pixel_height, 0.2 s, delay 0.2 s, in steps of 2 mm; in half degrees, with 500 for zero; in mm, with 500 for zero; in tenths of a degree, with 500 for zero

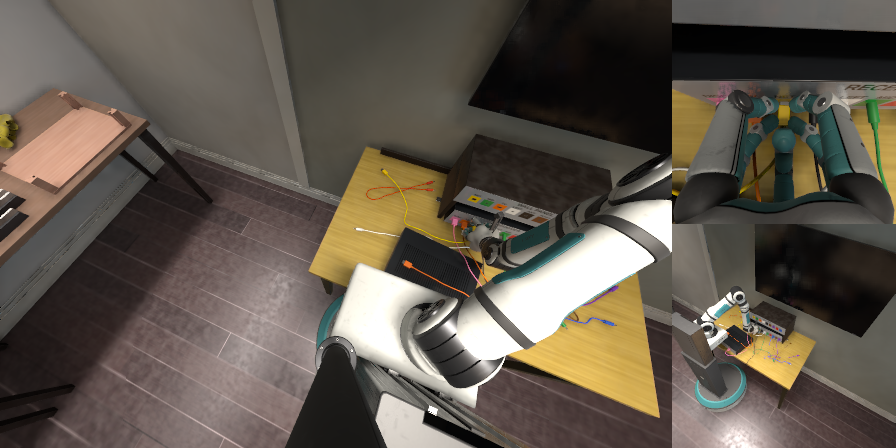R 553 821 354, 25 71 66, 36 56 -75, 22, tips 0 -24 147, 23 -7 147, 7 11 144, 12 -17 93, -12 -6 145. Base. Camera 1637, 0 91 42, 100 0 0

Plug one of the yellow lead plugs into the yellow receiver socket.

R474229408500500500498t500501500i498500500m505506500r500500501l492498500 B500500500
